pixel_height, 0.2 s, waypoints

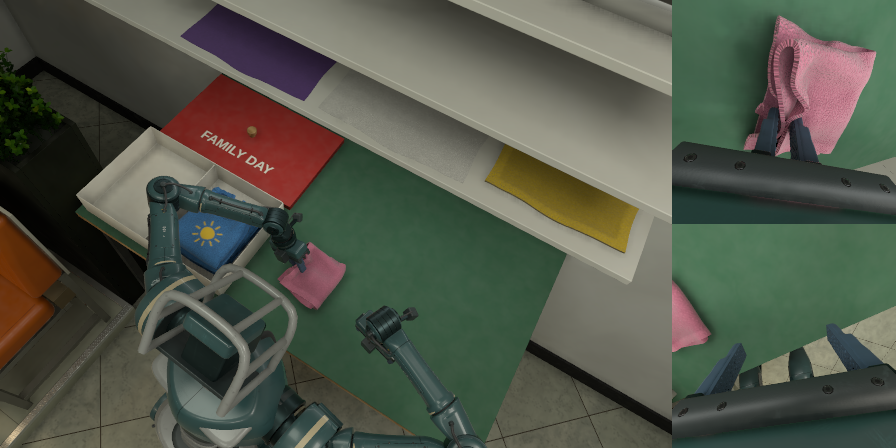R 166 1241 359, 4 100 9, 68 3 -73, 101. L -37 1384 630, 30 93 -21, 75 -37 -54, 15. Base. Camera 1420, 5 87 49, 100 -5 0

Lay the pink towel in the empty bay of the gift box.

R375342179 L298266034500500500493 B500500500
